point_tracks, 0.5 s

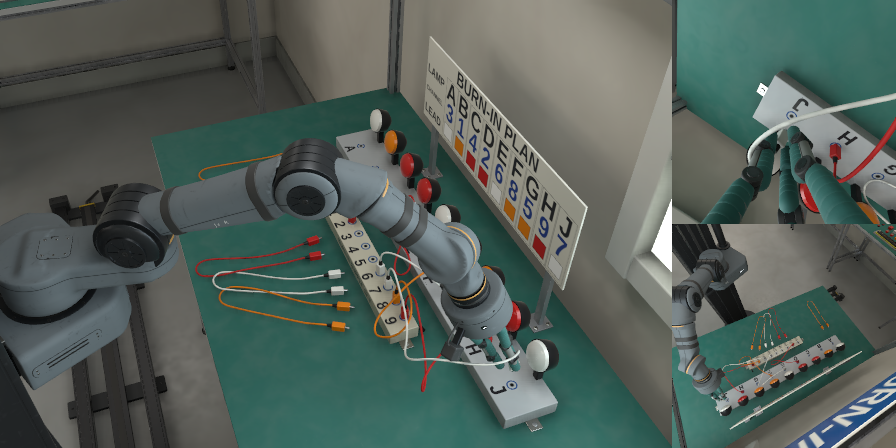R 294 232 1261, 44 64 63, -90 38 24, 17. Base. Camera 1945, -2 -73 -68
0: (485.0, 319.1, 1.185)
1: (516.7, 354.5, 1.256)
2: (496.3, 361.6, 1.265)
base: (0.000, 0.000, 0.000)

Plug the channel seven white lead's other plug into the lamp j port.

0: (484.4, 332.6, 1.209)
1: (513.4, 366.7, 1.282)
2: (498.4, 372.3, 1.288)
